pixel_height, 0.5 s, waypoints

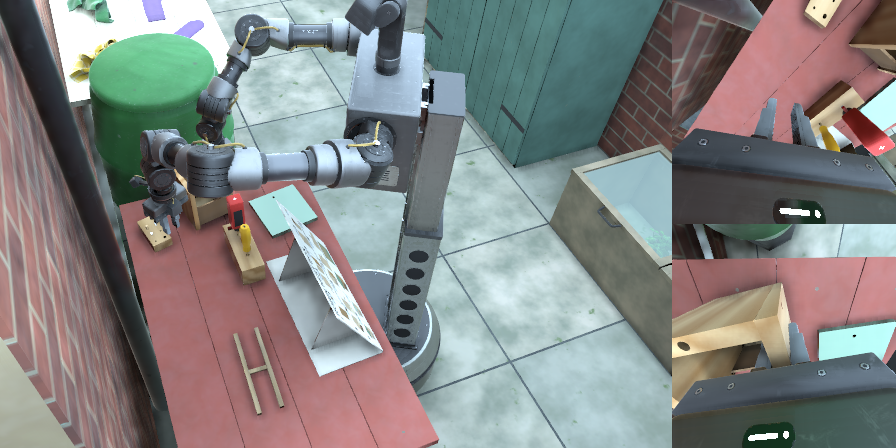R -322 1464 1472, 0 100 0, 83 0 56, 15. L -396 1330 1139, 0 100 0, 62 0 79, 22. Base. Camera 1576, 3 75 66, 100 -4 0

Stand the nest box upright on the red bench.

R217174112500500500528 L170225246500500500500 B500500500
